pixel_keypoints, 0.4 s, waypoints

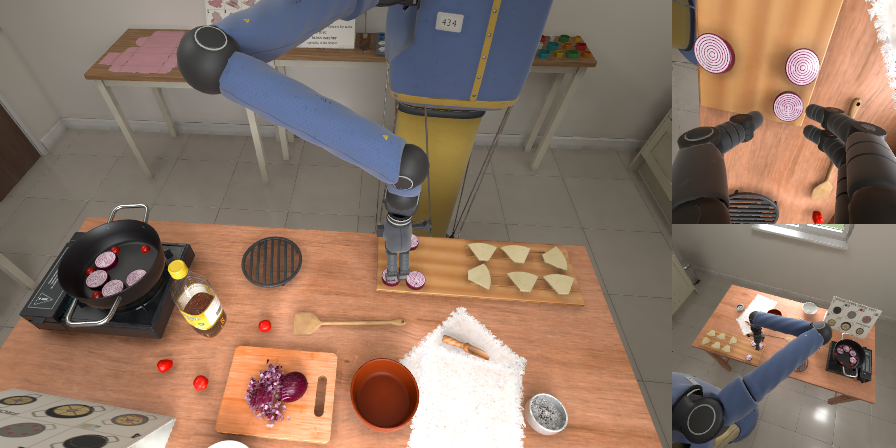R 153 103 1060, 2 64 77, 7 76 -64, 54, tips 0 -39 177, 15 38 178, -15 38 178. Base. Camera 970, -3 -64 -77

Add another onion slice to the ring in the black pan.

R559534535553554533557591530t500496500i500504500m500503501 B500500500
